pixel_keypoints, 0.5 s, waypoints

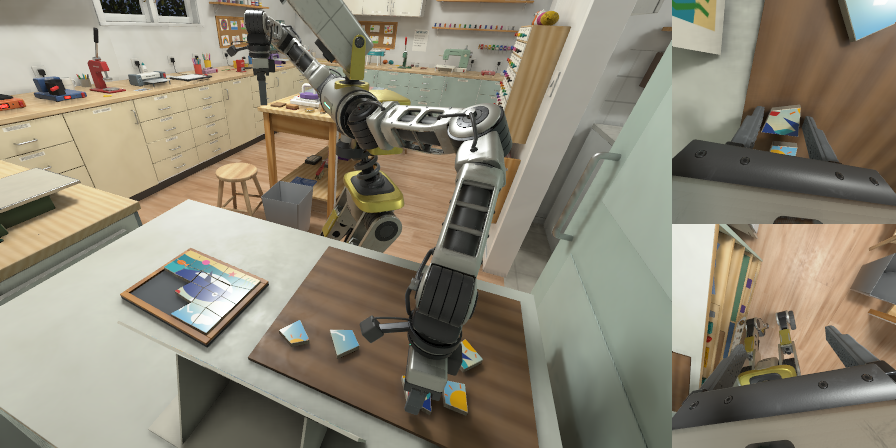R -243 -423 1009, -4 83 55, -22 -55 81, 110. L 126 261 486, -4 83 55, 30 -52 80, 55. Base. Camera 510, 4 -83 -55

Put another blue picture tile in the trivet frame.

L592672501579715489575768514 B500500500
